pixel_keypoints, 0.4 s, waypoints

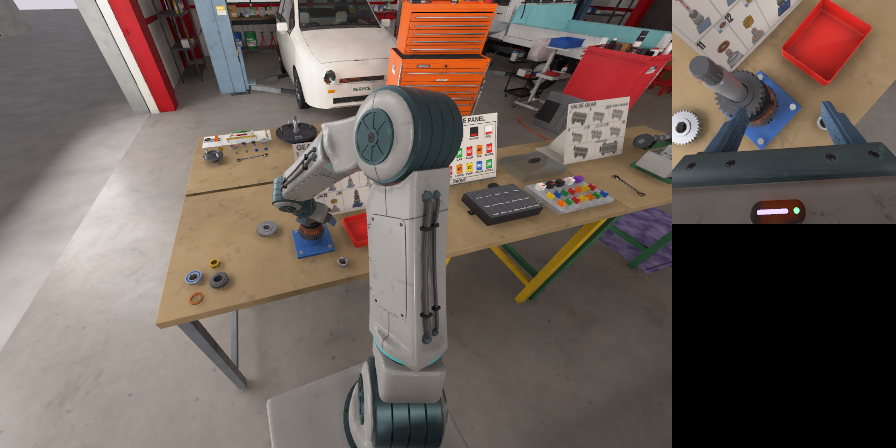R -51 -20 797, 26 22 94, 89 32 -32, 85. Camera 723, 0 -72 -69

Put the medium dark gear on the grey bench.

R451479550455475542484489547
